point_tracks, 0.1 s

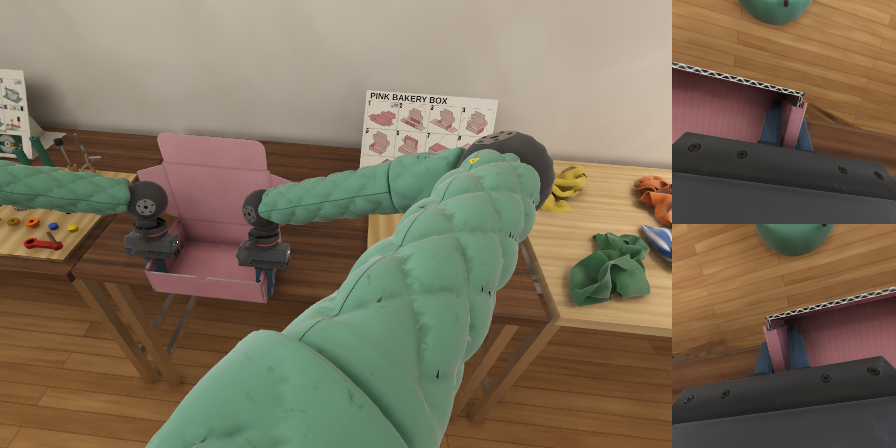R -170 160 880, -4 93 38, -99 -8 8, 11. L -439 136 899, -8 91 42, -99 -10 3, 9. Base. Camera 1528, 3 -73 -68
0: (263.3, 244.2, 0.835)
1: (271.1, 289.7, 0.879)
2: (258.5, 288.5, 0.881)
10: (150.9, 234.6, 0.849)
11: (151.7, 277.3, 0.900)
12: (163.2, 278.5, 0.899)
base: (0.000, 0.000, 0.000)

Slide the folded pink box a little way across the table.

0: (263.6, 251.2, 0.846)
1: (275.2, 295.8, 0.889)
2: (257.8, 294.5, 0.893)
10: (153.9, 239.5, 0.858)
11: (153.7, 282.1, 0.905)
12: (161.6, 283.1, 0.905)
